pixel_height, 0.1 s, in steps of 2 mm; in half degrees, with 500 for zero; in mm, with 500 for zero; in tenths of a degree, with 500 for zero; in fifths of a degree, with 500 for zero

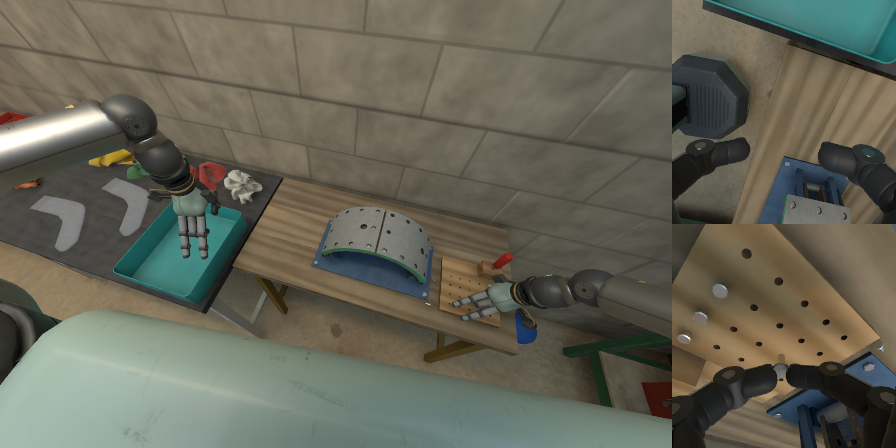R 454 768 239, -16 95 25, -87 -2 -50, 5, tips 0 -14 129, 23 89 139, 0 9 131, -23 92 138. L -341 555 375, 1 100 0, 7 0 100, 45, tips 0 33 129, 23 -103 129, 0 -31 131, -23 -102 130. Base. Head 10 56. Camera 1649, 0 83 56, 100 0 0

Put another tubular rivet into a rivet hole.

R470287446517472506495t500503498i500498501m500495497r500501499 L211222547500500500499t500500500i500500500m500499501r500500500 B500500500
